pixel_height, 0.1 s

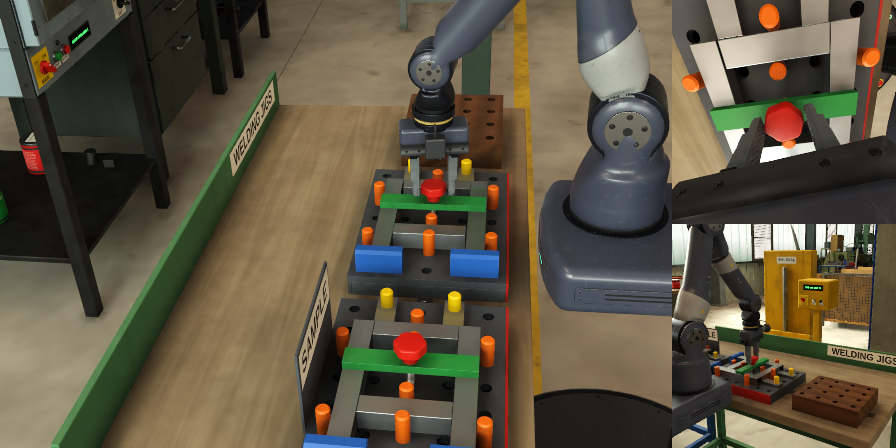R 119 737 1248, 0 100 0, 100 0 -2, 48. Base. Camera 842, -3 54 84, 100 6 0

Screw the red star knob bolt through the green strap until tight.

R433186104499450499500 B500500500
